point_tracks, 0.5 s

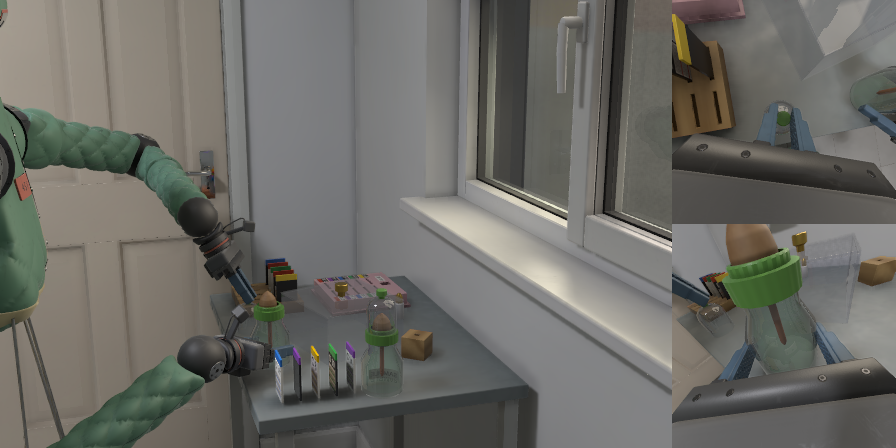R -132 247 1771, 54 0 84, 83 12 -54, 78. L -193 160 1937, 52 84 15, -11 24 -96, 18. Base. Camera 709, -2 -97 -25
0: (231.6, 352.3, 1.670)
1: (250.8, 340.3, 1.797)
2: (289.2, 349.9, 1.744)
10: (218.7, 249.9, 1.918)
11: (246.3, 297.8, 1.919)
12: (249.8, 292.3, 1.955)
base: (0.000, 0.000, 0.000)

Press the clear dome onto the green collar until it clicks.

0: (231.9, 352.8, 1.670)
1: (252.6, 340.9, 1.795)
2: (287.8, 349.6, 1.747)
10: (218.1, 232.7, 1.903)
11: (246.3, 280.5, 1.906)
12: (249.1, 276.3, 1.936)
